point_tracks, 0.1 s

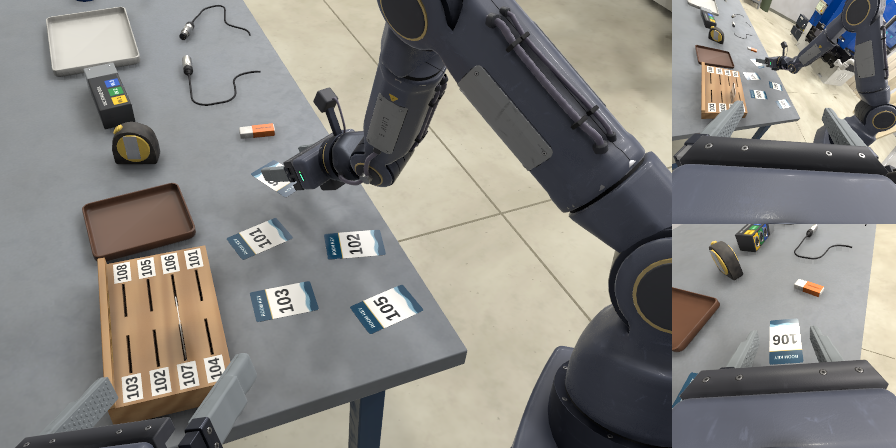R -76 -98 1090, -62 -2 78, 69 -49 53, 70. L -120 115 485, 25 -38 89, 91 -22 -35, 110. Camera 719, 1 -73 -68
0: (333.8, 157.2, 0.996)
1: (266.1, 174.5, 1.066)
2: (307.3, 149.2, 1.114)
10: (62.8, 514.3, 0.378)
11: (245.4, 373.0, 0.462)
12: (93.8, 397.5, 0.508)

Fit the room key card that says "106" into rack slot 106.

0: (327.0, 160.4, 1.012)
1: (261.6, 176.6, 1.083)
2: (300.7, 152.7, 1.129)
10: (62.9, 513.9, 0.379)
11: (245.3, 372.8, 0.462)
12: (93.7, 397.2, 0.508)
